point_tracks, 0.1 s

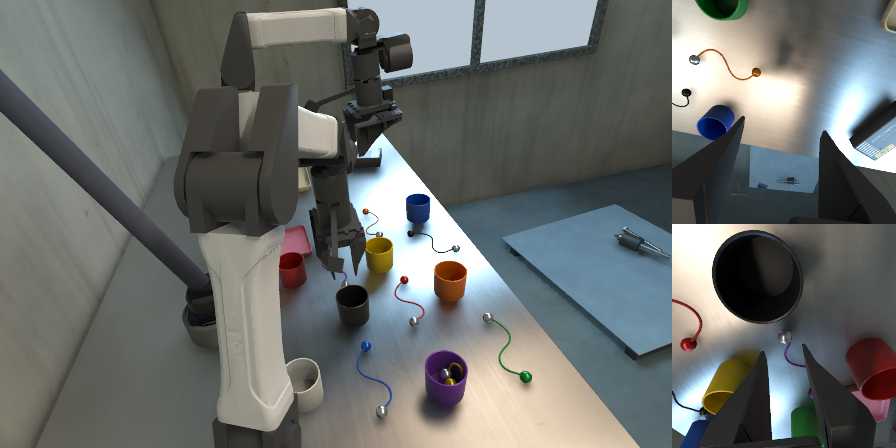R 15 86 697, 10 75 66, -98 18 -5, 36. L 46 -180 884, 17 81 56, -22 -52 82, 75. Camera 507, -11 -82 -56
0: (336.6, 220.8, 0.618)
1: (358.6, 267.6, 0.699)
2: (328.1, 273.5, 0.696)
10: (347.4, 92.0, 0.817)
11: (350.0, 137.3, 0.923)
12: (361.0, 152.1, 0.845)

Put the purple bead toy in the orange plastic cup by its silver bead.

0: (337.2, 229.4, 0.627)
1: (358.9, 274.5, 0.708)
2: (328.8, 280.3, 0.705)
10: (347.4, 92.0, 0.817)
11: (349.9, 137.4, 0.923)
12: (361.0, 152.2, 0.845)
